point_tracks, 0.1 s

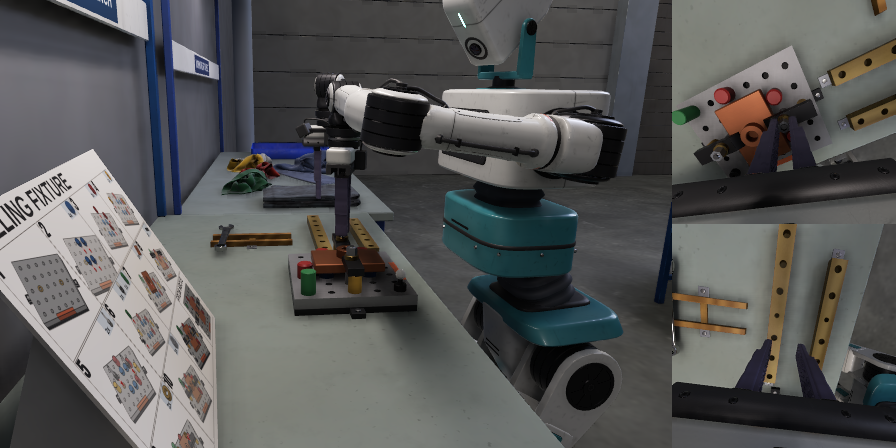R -18 -76 1295, -2 97 25, 99 -1 12, 39. L 13 8 1060, -1 97 24, 17 -24 96, 16. Base. Camera 372, 2 -97 -25
0: (328.3, 143.9, 1.265)
1: (315.7, 192.5, 1.291)
2: (339.5, 192.4, 1.299)
10: (342.4, 168.4, 1.031)
11: (342.7, 224.9, 1.077)
12: (340.0, 229.2, 1.043)
base: (0.000, 0.000, 0.000)

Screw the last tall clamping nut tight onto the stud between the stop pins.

0: (328.2, 143.9, 1.265)
1: (315.7, 192.5, 1.291)
2: (339.5, 192.3, 1.299)
10: (342.5, 168.3, 1.031)
11: (344.4, 226.0, 1.068)
12: (338.3, 227.9, 1.052)
